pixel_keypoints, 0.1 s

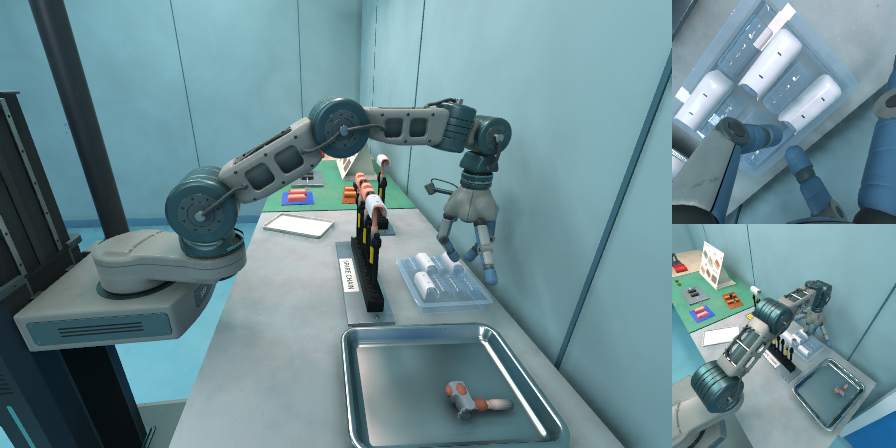R 284 68 711, 0 92 40, 100 -2 5, 12, tips 0 -16 158, 124 0 138, 0 15 158, -124 0 138. Base. Camera 435, 0 -92 -40

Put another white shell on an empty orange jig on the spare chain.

R632485516615558515630557515t500500500i500500500m500500500r500500500 B500500500
